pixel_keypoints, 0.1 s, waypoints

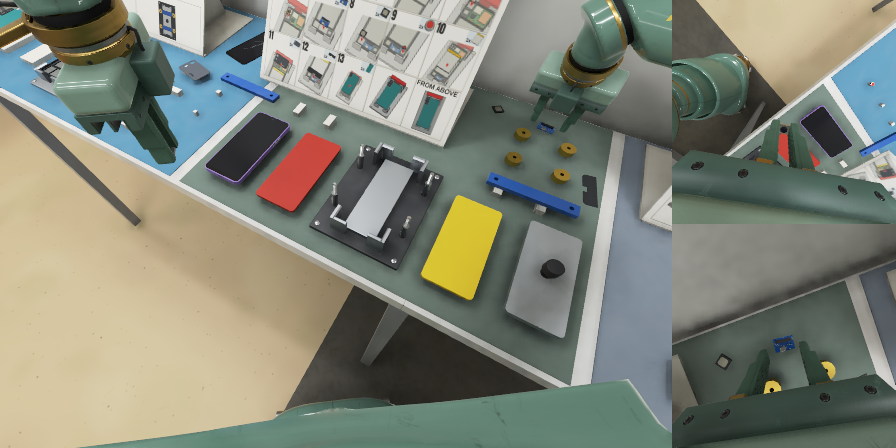R 401 -196 587, 23 30 93, 79 49 -36, 42. L -203 -91 372, 0 51 86, -13 -86 50, 13. Base. Camera 1258, 0 -51 -86

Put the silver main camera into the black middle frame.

R753262554694339528727359534 L263233500330370497326397504 B500500500
